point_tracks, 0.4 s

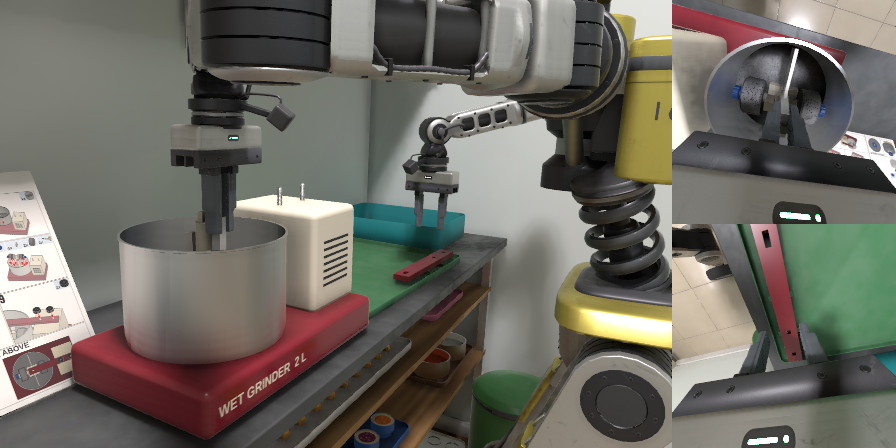R 216 -3 1204, -3 98 20, -85 -13 52, 42. L -147 -2 657, -3 98 20, -51 15 -85, 11. Base. Camera 348, 3 -98 -20
0: (431.8, 169.6, 1.180)
1: (441.2, 223.3, 1.188)
2: (416.1, 219.9, 1.220)
10: (217.2, 124.9, 0.633)
11: (210.1, 223.6, 0.644)
12: (227.2, 219.8, 0.670)
base: (0.000, 0.000, 0.000)

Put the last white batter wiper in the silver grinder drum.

0: (431.7, 169.7, 1.180)
1: (441.2, 223.3, 1.188)
2: (416.1, 219.9, 1.220)
10: (216.4, 137.1, 0.637)
11: (212.4, 234.2, 0.652)
12: (223.5, 231.6, 0.669)
